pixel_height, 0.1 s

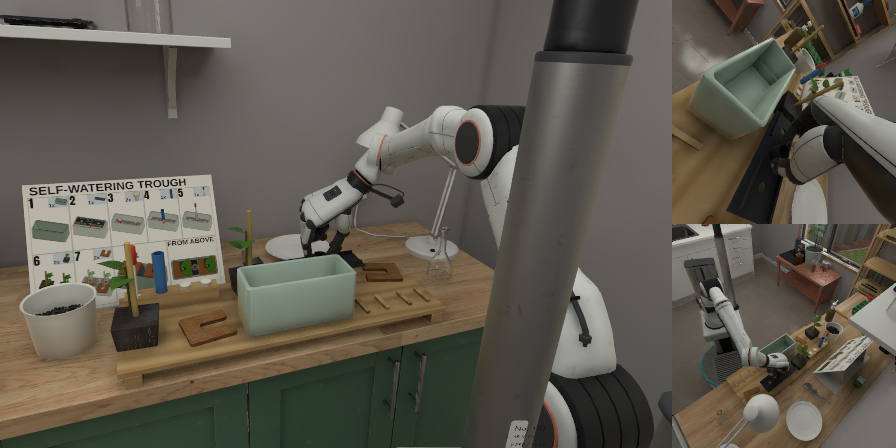R -16 464 1012, -9 97 24, -92 1 -39, 12, tips 21 42 177, 21 89 179, 9 62 93, -14 58 83, -30 58 75. Base. Camera 579, 2 35 94, 100 -5 0

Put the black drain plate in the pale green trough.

R323234166499501500488t501518495i502482495m500500497r499501497l500501498 B500500500
